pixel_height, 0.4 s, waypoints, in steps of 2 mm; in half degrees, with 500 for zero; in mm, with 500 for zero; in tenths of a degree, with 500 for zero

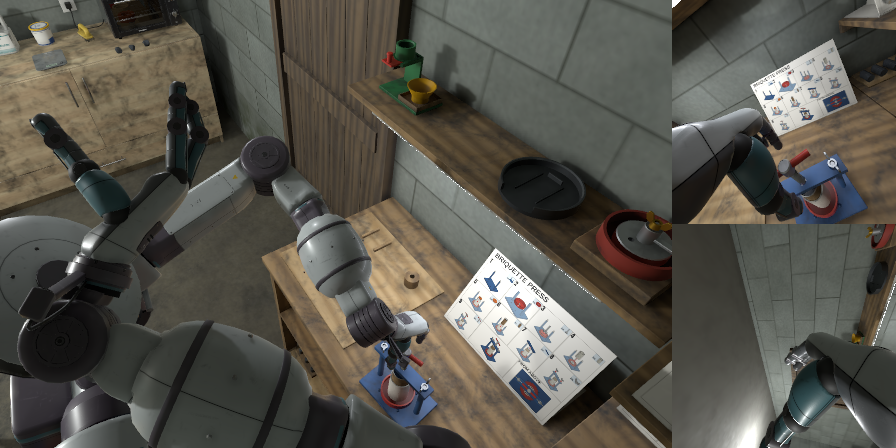R -249 284 437, -36 -60 72, 88 5 48, 119, tips 21 -14 152, 30 130 154, 6 130 155. L 173 1065 547, 1 100 -5, -75 -2 -66, 57, tips 21 -5 153, 21 -110 155, 9 -54 93. Base. Camera 1331, -1 73 68, 100 1 0

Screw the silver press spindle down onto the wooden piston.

R116112524500501501500t500500500 L400346133500500500500t500500500i500500500m500500500 B500501500
